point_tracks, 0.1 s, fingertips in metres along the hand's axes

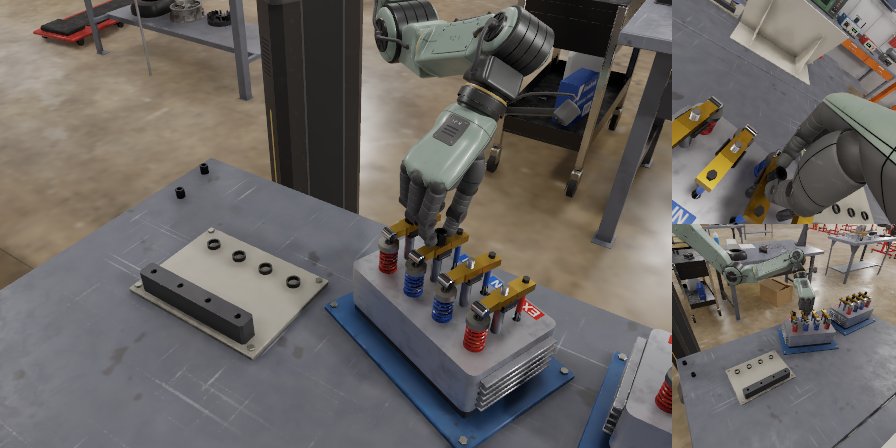R 142 8 820, -2 81 59, -77 36 -52, 8, tips 20 37 149, 21 75 149, 9 54 84, -13 51 74. Base. Camera 703, -1 -79 -61
0: (450.5, 152.1, 0.749)
1: (445.8, 225.5, 0.827)
2: (431.6, 233.0, 0.812)
3 thumb: (0.020, 0.037, 0.149)
4 index: (0.021, 0.075, 0.149)
5 middle: (0.009, 0.054, 0.084)
6 ring: (-0.013, 0.051, 0.074)
base: (0.000, 0.000, 0.000)

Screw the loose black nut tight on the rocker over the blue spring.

0: (450.4, 152.4, 0.749)
1: (445.5, 225.7, 0.827)
2: (431.7, 233.1, 0.813)
3 thumb: (0.009, 0.039, 0.149)
4 index: (0.031, 0.074, 0.149)
5 middle: (0.009, 0.054, 0.083)
6 ring: (-0.013, 0.051, 0.073)
